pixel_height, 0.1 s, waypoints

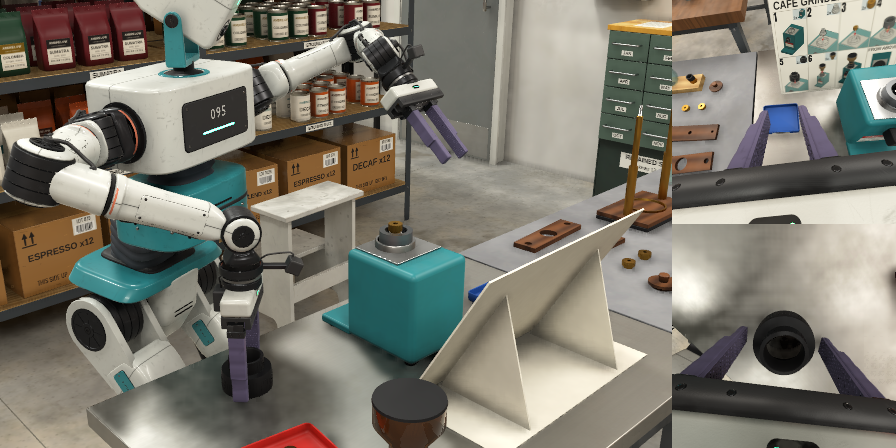R -155 709 1156, 0 100 0, -7 0 -100, 108. L 225 442 1538, 53 67 -53, -70 0 -71, 44. Base. Camera 729, 0 36 93, 100 1 0

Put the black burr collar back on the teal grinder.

R246373021500500499460 L451152287500500500500 B500500500
